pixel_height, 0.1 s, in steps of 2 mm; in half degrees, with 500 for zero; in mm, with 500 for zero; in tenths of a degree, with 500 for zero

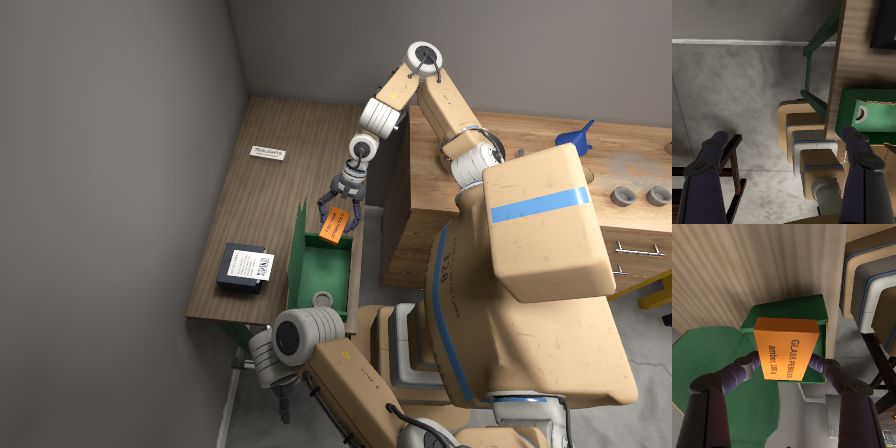R 26 858 483, -27 87 -42, 93 11 -36, 50, tips 0 -33 146, 0 34 146. L -66 771 85, 0 100 0, 3 0 100, 126, tips 0 75 146, 0 -74 147. Base. Camera 1856, 3 87 49, 100 -3 0

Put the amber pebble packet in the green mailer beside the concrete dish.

R329239493499489497486t500509498i500486498 L289375542500500500500 B500500500
